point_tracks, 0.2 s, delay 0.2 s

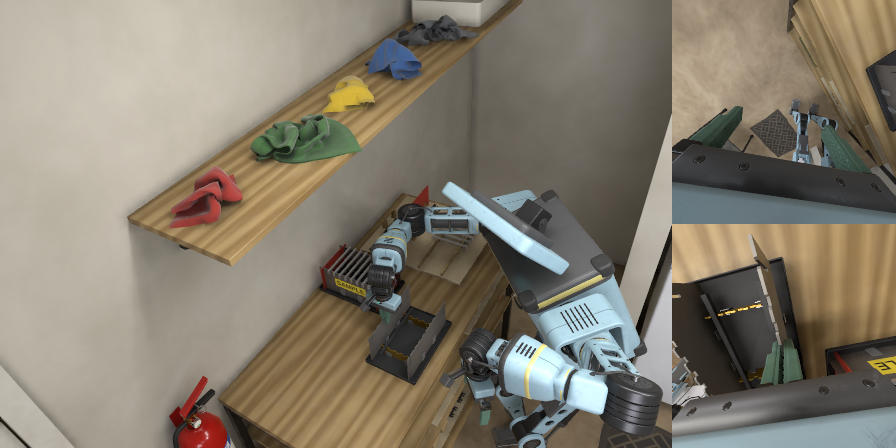R 171 325 1725, 14 77 62, -82 -26 51, 3. L 357 447 1291, 14 78 62, -11 -61 79, 110. Base. Camera 2275, -14 -78 -62
0: (382.0, 294.0, 1.651)
1: (387.9, 319.3, 1.719)
2: (382.0, 316.9, 1.731)
10: (476.6, 370.0, 1.217)
11: (466.8, 376.6, 1.342)
12: (483.5, 421.4, 1.239)
base: (0.000, 0.000, 0.000)

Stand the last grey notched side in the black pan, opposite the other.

0: (382.3, 298.1, 1.663)
1: (387.9, 322.7, 1.732)
2: (382.8, 320.7, 1.743)
10: (476.5, 370.0, 1.217)
11: (466.7, 376.6, 1.342)
12: (483.5, 421.4, 1.239)
